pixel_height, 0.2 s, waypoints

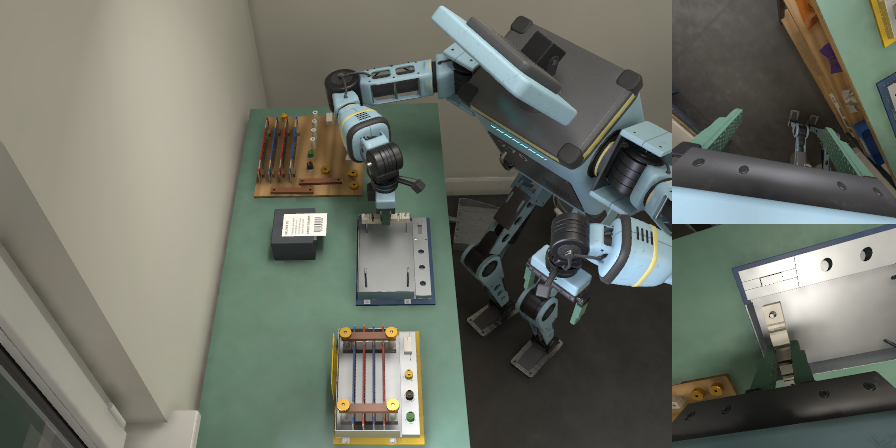R 32 1371 1192, 0 100 0, -3 0 -100, 19. L 365 1244 828, 0 100 0, -65 0 76, 110. Base. Camera 1445, -5 76 65, 100 7 0

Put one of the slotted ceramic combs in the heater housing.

R385228025500500500481 L551299202 B500500500
